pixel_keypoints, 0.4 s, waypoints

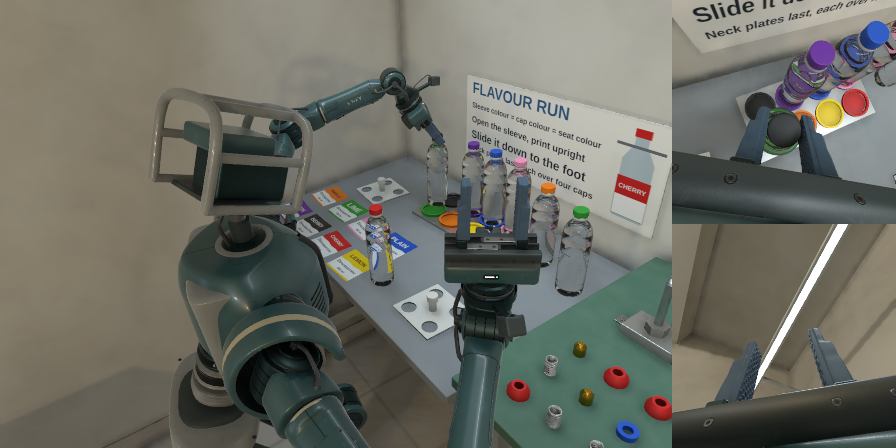R 180 -38 553, -12 -85 -52, 97 0 -23, 50. L 285 -238 1340, 66 64 39, -2 54 -84, 30. Base. Camera 788, -13 -84 -53

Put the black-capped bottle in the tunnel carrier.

R651572499 L588316513614364523613360504 B500500500
